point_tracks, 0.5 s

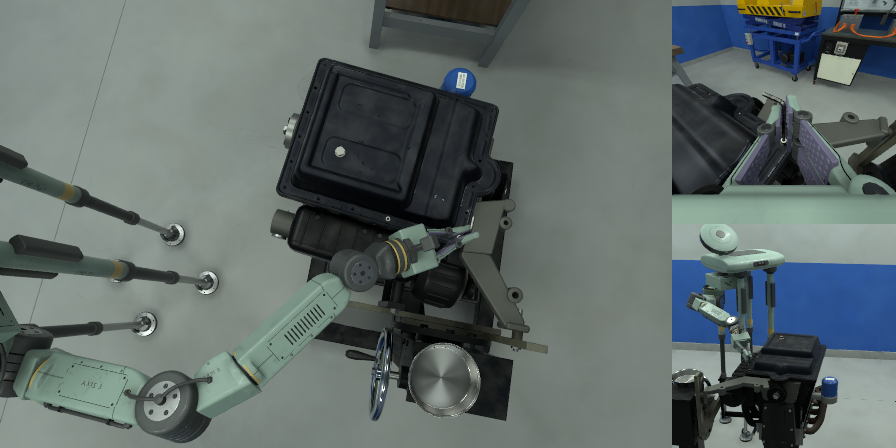R 251 20 879, 90 -24 37, 32 93 -16, 4. Camera 1885, 0 -17 -99
0: (412.2, 249.8, 0.835)
1: (461.0, 227.7, 0.881)
2: (465.4, 239.1, 0.877)

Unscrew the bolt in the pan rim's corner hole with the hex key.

0: (418.5, 262.3, 0.831)
1: (460.5, 229.8, 0.882)
2: (466.2, 238.4, 0.879)
